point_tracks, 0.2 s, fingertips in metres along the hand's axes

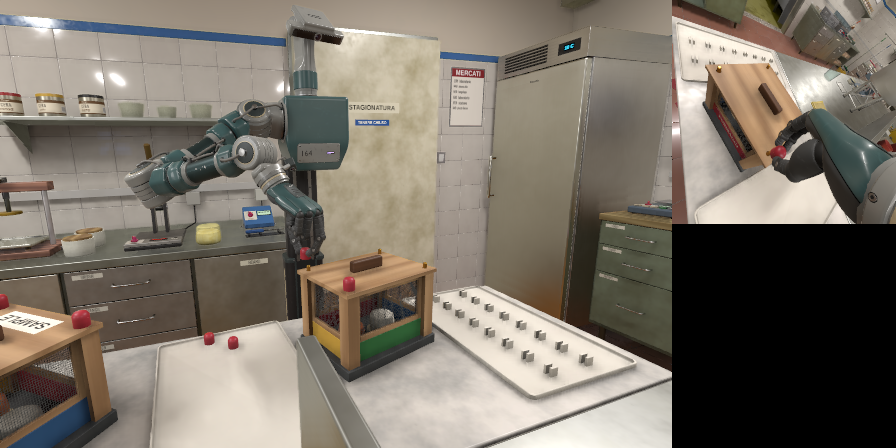R -63 51 730, 2 98 19, 90 7 -44, 14, tips 15 31 124, 24 60 125, 6 60 126, -10 42 56, -22 42 51. Base. Camera 406, -2 -98 -19
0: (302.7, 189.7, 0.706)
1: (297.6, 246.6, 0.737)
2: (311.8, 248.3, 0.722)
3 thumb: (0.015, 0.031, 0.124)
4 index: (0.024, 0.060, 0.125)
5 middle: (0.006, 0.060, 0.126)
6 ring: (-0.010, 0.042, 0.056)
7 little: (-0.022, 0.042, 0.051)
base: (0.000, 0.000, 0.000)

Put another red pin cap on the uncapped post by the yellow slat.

0: (304.7, 192.8, 0.708)
1: (302.6, 249.8, 0.735)
2: (311.0, 250.9, 0.727)
3 thumb: (0.017, 0.045, 0.119)
4 index: (0.022, 0.052, 0.123)
5 middle: (0.006, 0.052, 0.122)
6 ring: (-0.011, 0.042, 0.057)
